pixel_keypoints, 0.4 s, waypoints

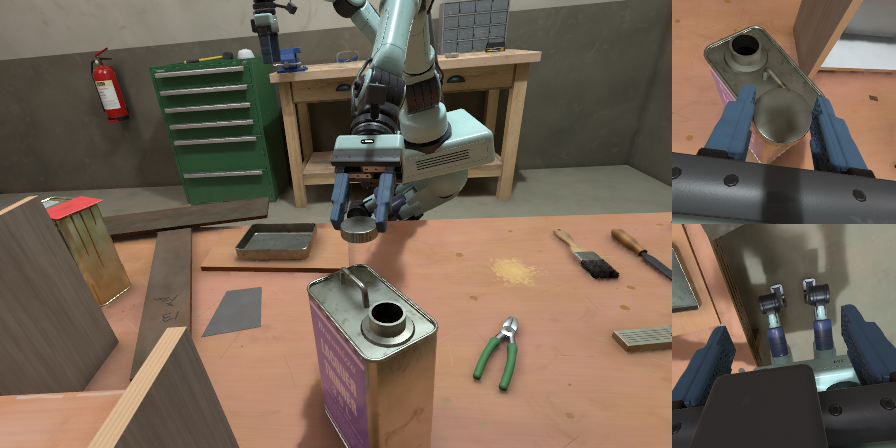R -204 -527 1154, 8 89 45, 9 -46 89, 94. L 30 -7 470, -18 88 -44, -96 -5 28, 48. Camera 520, -8 -89 -45

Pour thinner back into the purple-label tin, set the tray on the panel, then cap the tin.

R429188500 L565406381530529364581535366
